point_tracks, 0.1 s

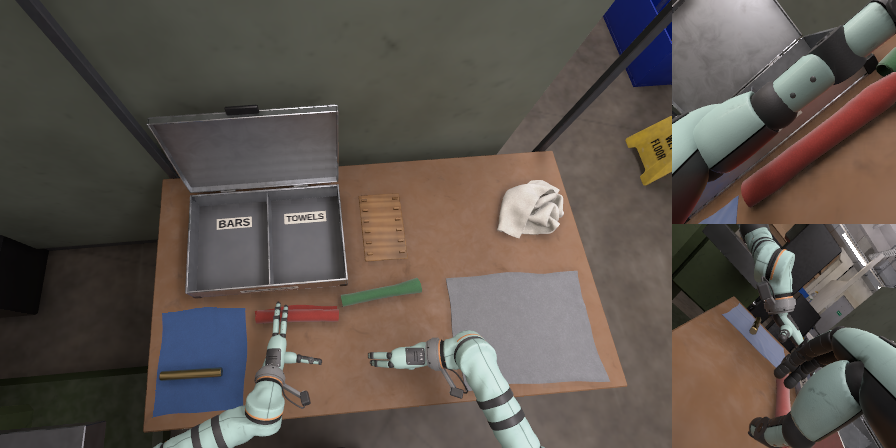R 108 311 880, -46 30 84, -89 -16 -43, 40, tips 13 13 104, 18 65 106, 4 65 105. L -122 285 956, 12 1 99, 9 100 -2, 81, tips 103 -3 28, 23 -120 81, 3 -129 86. Base. Camera 1891, 0 -35 -94
0: (415.7, 359.1, 0.780)
1: (393.2, 359.4, 0.893)
2: (371.3, 359.1, 0.868)
3: (0.013, 0.013, 0.104)
4: (0.018, 0.065, 0.106)
5: (0.004, 0.065, 0.105)
10: (272.4, 353.5, 0.837)
11: (287.6, 358.3, 0.955)
12: (284.0, 317.6, 0.957)
13: (0.103, -0.003, 0.028)
14: (0.023, -0.120, 0.081)
15: (0.003, -0.129, 0.086)
base: (0.000, 0.000, 0.000)

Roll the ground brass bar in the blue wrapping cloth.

0: (418.4, 361.6, 0.773)
1: (391.1, 363.0, 0.883)
2: (370.2, 364.0, 0.852)
4: (0.018, 0.066, 0.105)
10: (262.9, 355.9, 0.817)
11: (277.6, 364.6, 0.932)
12: (275.1, 322.3, 0.941)
